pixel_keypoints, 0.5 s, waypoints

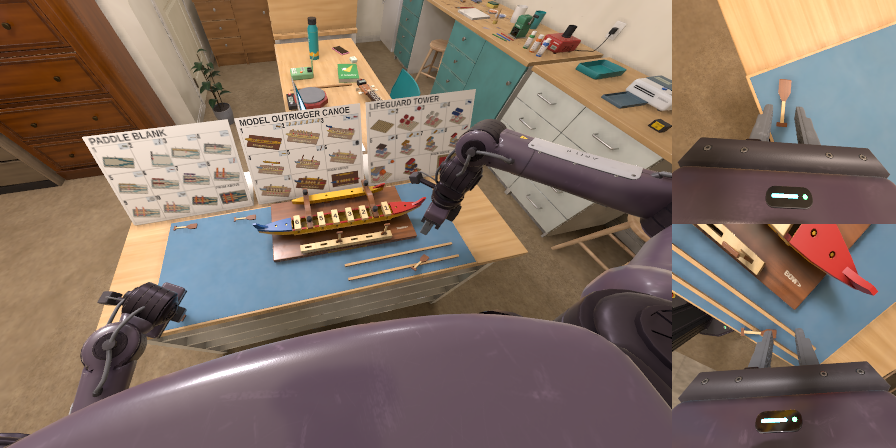R 269 6 659, 0 54 84, 56 -69 45, 30. L -444 237 594, -44 40 80, 22 -82 53, 30. Base. Camera 683, 0 -54 -84

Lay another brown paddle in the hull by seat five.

R606463500 L333629548 B500500500
